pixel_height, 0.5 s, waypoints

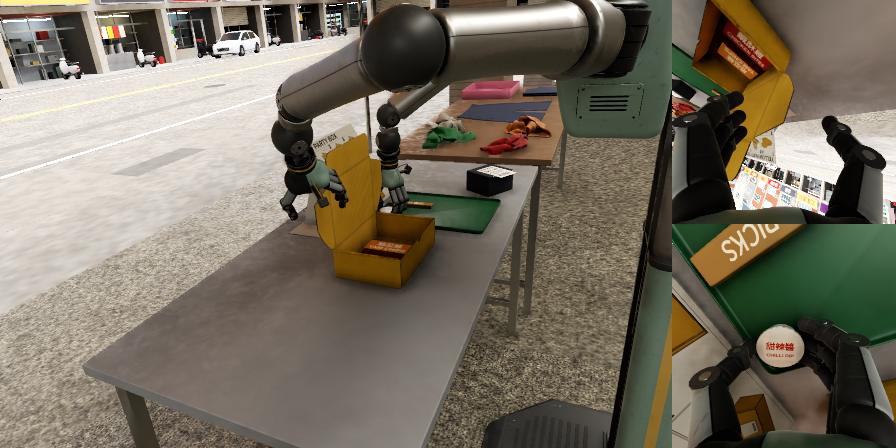R 122 585 1463, -3 100 2, 66 3 -75, 52, tips 0 -41 145, 23 24 147, 0 29 147, -23 25 147. L -80 373 1000, 7 81 58, -94 25 -23, 90, tips 0 55 145, 23 -53 147, 0 -53 147, -23 -53 147. Base. Camera 614, -4 39 92, 100 9 0

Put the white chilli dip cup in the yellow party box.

R389201055497499497499t500500500i500489500m500500500r500497499 L314204240500500500501t500500500i500500500m500500500r500500500 B500500500
